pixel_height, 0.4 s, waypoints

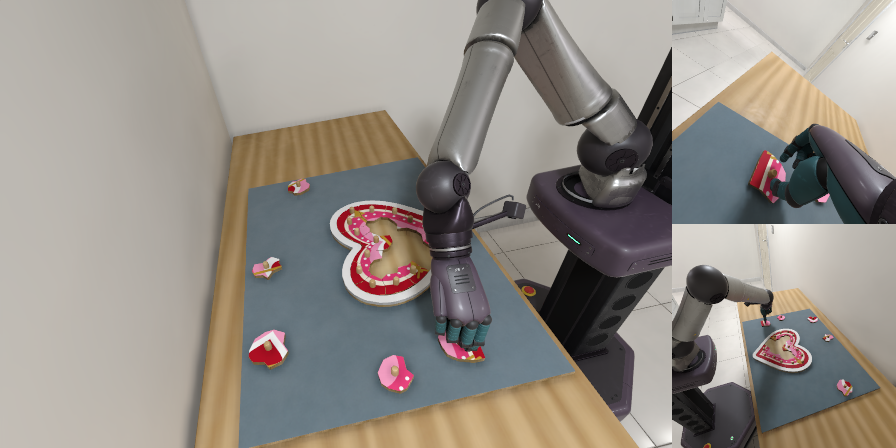R 150 510 309, 0 100 0, 8 0 -100, 15, tips 15 26 125, 15 68 126, 6 43 74, -10 41 66, -22 39 60. Base. Camera 561, -7 64 76, 99 11 0

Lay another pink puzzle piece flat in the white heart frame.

R460337034500500500486t500509500i501487500m500500500r500500500l501500499 B500500500
